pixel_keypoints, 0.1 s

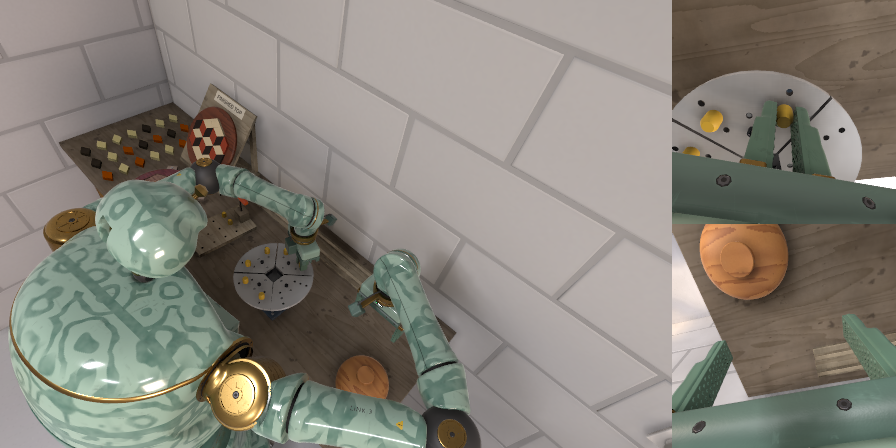R 96 226 884, -11 65 75, -72 -57 40, 99. L -94 108 1041, -11 65 75, 41 72 -56, 15. Base. Camera 992, 10 -65 -75

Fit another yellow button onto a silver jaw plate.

R550603500 L467518505466563508464555500 B500500500
